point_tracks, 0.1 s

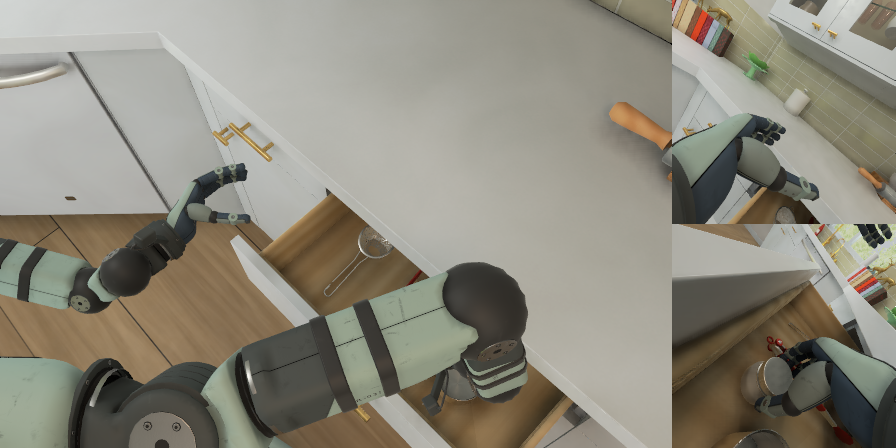R 125 214 997, 3 49 87, -69 -62 38, 57, tips 13 5 105, 18 76 106, 3 74 106, -10 67 102. L -144 -46 896, 99 -15 5, 15 85 -50, 78, tips 13 6 104, 18 -85 105, 3 -84 105, -10 -85 103. Camera 1758, -8 -49 -87
0: (415.0, 325.9, 0.892)
1: (425.9, 366.3, 0.982)
2: (392.4, 334.1, 1.011)
3: (0.013, 0.005, 0.105)
4: (0.018, 0.076, 0.106)
5: (0.003, 0.074, 0.106)
6: (-0.010, 0.067, 0.102)
10: (160.8, 204.4, 0.890)
11: (242.4, 220.0, 0.871)
12: (237.8, 166.8, 0.920)
13: (0.013, 0.006, 0.104)
14: (0.018, -0.085, 0.105)
15: (0.003, -0.084, 0.105)
16: (-0.010, -0.085, 0.103)

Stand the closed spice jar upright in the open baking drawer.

0: (414.9, 325.9, 0.892)
1: (426.8, 367.3, 0.981)
2: (391.4, 333.2, 1.012)
3: (0.013, 0.003, 0.105)
4: (0.018, 0.077, 0.106)
5: (0.003, 0.076, 0.106)
6: (-0.010, 0.075, 0.102)
10: (160.7, 204.3, 0.890)
11: (242.4, 220.1, 0.871)
12: (237.7, 166.6, 0.920)
